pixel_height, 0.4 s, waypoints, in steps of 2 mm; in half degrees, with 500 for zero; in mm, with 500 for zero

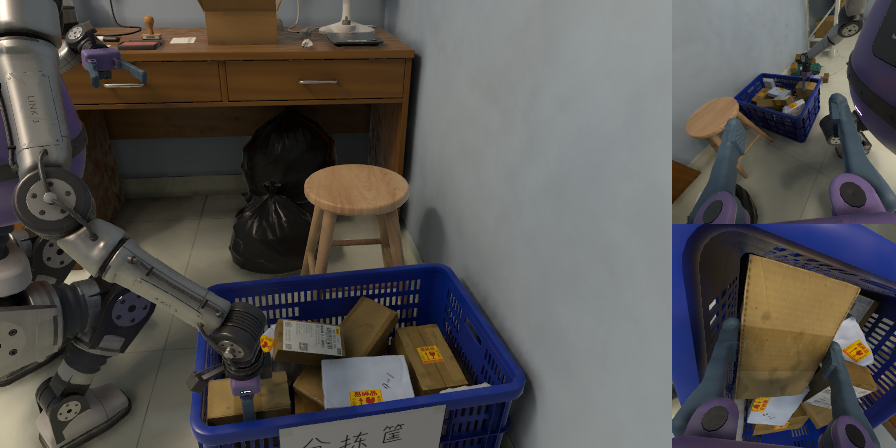R -154 715 621, -4 97 22, -18 -23 96, 97. L -526 263 1199, 66 28 -70, -72 -4 -69, 100. Camera 998, 0 49 87, 100 -1 0

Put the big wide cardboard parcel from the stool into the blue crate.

R248395146499500501503 L119077368
